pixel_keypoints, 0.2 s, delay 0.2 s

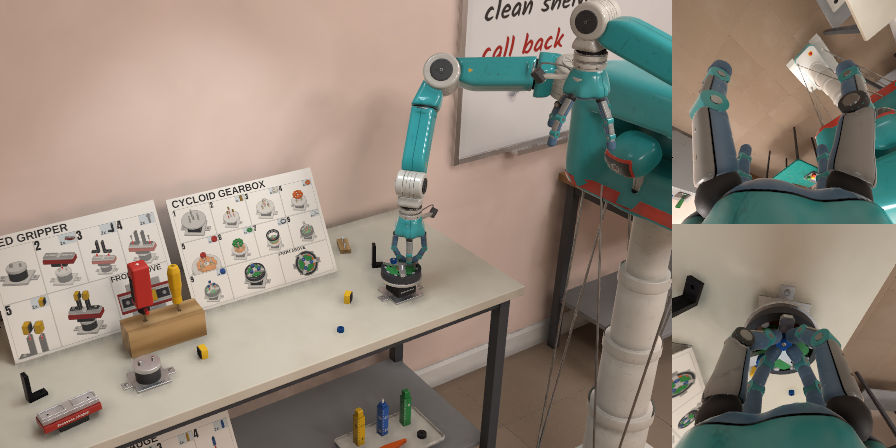R 192 90 2134, 1 89 45, -7 45 -89, 12, tips 0 -12 121, 12 0 122, 0 13 122, -13 0 122. L 459 -171 1522, 1 89 45, -53 -38 76, 126, tips 0 73 123, 73 0 123, 0 -73 123, -73 0 123. Base. Camera 1151, -1 -89 -45

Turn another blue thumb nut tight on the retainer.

R573488499571545497571551502t500508495i487500493m500489494r513500493 L750270500
